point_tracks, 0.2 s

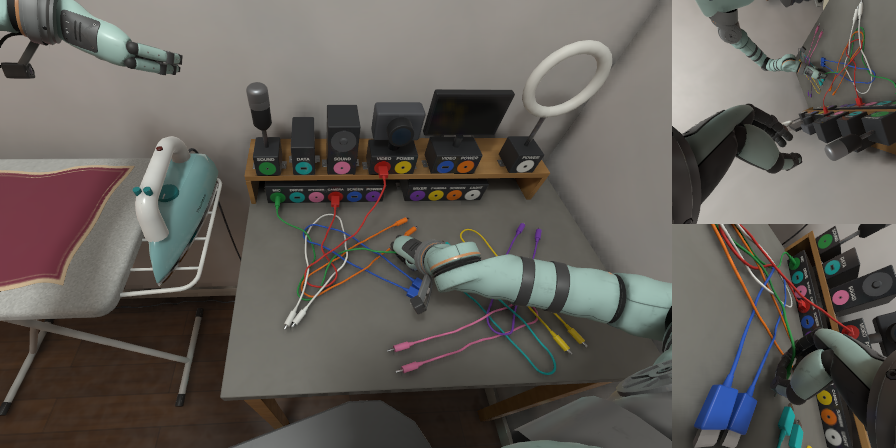R 149 78 688, 18 39 90, -61 -68 42, 0, tips 15 33 90, 17 42 91, 6 37 57. L -244 -233 457, 43 -23 87, -85 -44 31, 20, tips 13 -23 105, 18 -55 105, 4 -56 105. Base. Head -19 46. Camera 606, 3 -61 -79
0: (405.2, 240.0, 0.580)
1: (407.5, 262.6, 0.684)
2: (401.1, 255.8, 0.692)
3: (0.015, 0.033, 0.090)
4: (0.017, 0.042, 0.091)
5: (0.006, 0.037, 0.057)
10: (65.4, 36.0, 0.352)
11: (154.2, 55.7, 0.463)
12: (173.4, 63.7, 0.451)
13: (0.013, -0.023, 0.105)
14: (0.018, -0.055, 0.105)
15: (0.004, -0.056, 0.105)
base: (0.000, 0.000, 0.000)
head: (-0.332, 0.811)

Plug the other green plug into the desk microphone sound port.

0: (407.7, 233.4, 0.564)
1: (409.7, 257.5, 0.668)
2: (403.1, 250.6, 0.676)
3: (0.015, 0.038, 0.088)
4: (0.017, 0.038, 0.088)
5: (0.006, 0.037, 0.055)
10: (65.0, 36.0, 0.352)
11: (153.9, 55.7, 0.463)
12: (173.2, 63.7, 0.451)
14: (0.018, -0.056, 0.106)
